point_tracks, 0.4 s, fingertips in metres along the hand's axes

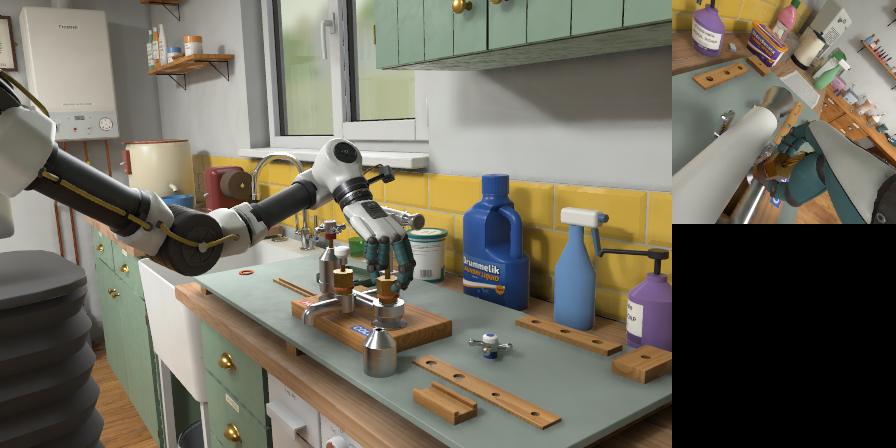R 88 95 973, 4 98 17, 62 11 -78, 42, tips 16 18 125, 24 75 125, 6 75 126, -10 42 57, -22 40 53. Base. Camera 416, -4 -98 -18
0: (384.7, 209.1, 0.952)
1: (374.5, 275.7, 0.997)
2: (399.7, 282.5, 0.949)
3 thumb: (0.016, 0.018, 0.125)
4 index: (0.024, 0.075, 0.125)
5 middle: (0.006, 0.075, 0.126)
6 ring: (-0.010, 0.042, 0.057)
7 little: (-0.022, 0.040, 0.053)
base: (0.000, 0.000, 0.000)

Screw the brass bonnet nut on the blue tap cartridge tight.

0: (384.6, 209.0, 0.951)
1: (368.4, 279.9, 0.971)
2: (405.0, 278.0, 0.973)
3 thumb: (0.015, 0.018, 0.125)
4 index: (0.024, 0.076, 0.125)
6 ring: (-0.010, 0.041, 0.065)
7 little: (-0.022, 0.039, 0.057)
